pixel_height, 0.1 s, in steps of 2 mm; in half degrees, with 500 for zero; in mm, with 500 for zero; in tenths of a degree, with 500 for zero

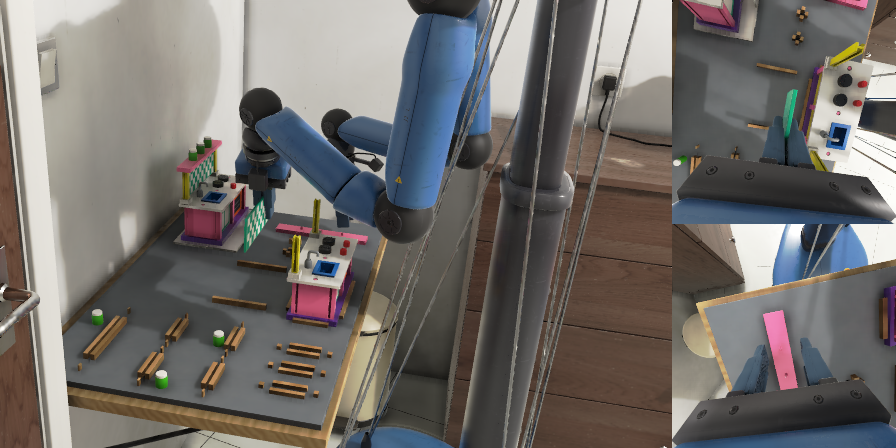R 71 708 1655, 15 98 -11, -21 -7 -98, 46. L -98 575 1363, 4 96 26, 98 1 -18, 7. Base. Camera 1536, 3 40 92, 100 -7 0

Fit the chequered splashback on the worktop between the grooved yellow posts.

R344222407501500500500 L288196490500500499493 B500500500
